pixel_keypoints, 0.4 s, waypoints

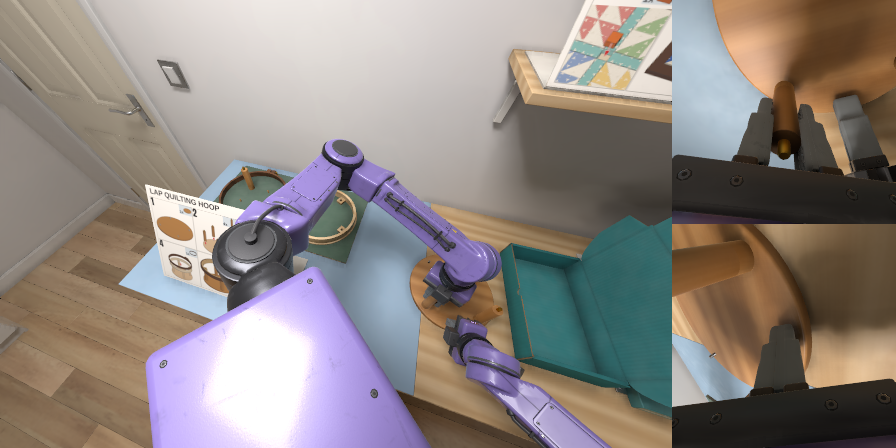R 319 274 612, 17 4 98, -24 97 1, 0. L 263 196 600, 0 60 80, 74 55 -40, 24. Base. Head 58 54. Camera 1532, 0 -59 -80

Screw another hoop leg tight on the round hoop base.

R633681506616642505613656505 L615580501597613506596601496 B500500500 E500500
